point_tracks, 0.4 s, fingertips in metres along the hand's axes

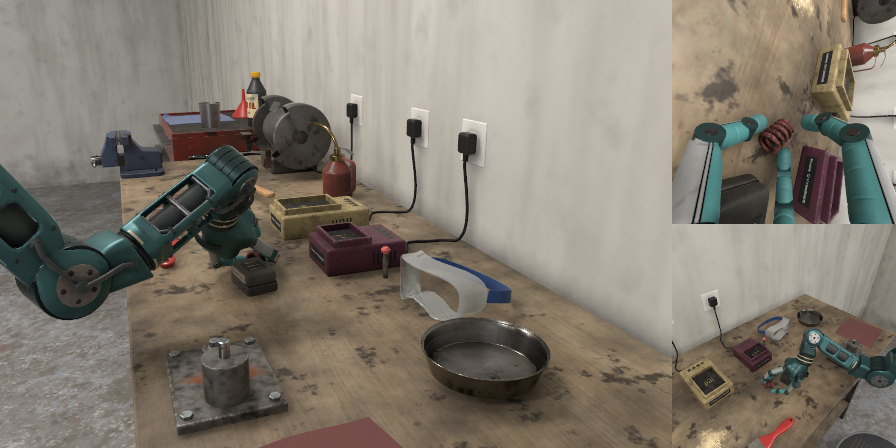R -148 46 1070, 28 34 90, 81 -58 -3, 46, tips 0 -31 153, 27 16 152, -27 16 153. Camera 393, -1 -95 -30
0: (224.0, 226.3, 0.962)
1: (238.7, 258.8, 1.071)
2: (268.2, 237.6, 1.069)
3 thumb: (0.000, -0.031, 0.153)
4 index: (0.027, 0.016, 0.152)
5 middle: (-0.027, 0.016, 0.153)

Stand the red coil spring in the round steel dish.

0: (224.1, 226.3, 0.962)
1: (242.5, 256.1, 1.071)
2: (264.7, 240.1, 1.069)
3 thumb: (0.000, -0.021, 0.152)
4 index: (0.018, 0.011, 0.152)
5 middle: (-0.022, 0.013, 0.153)
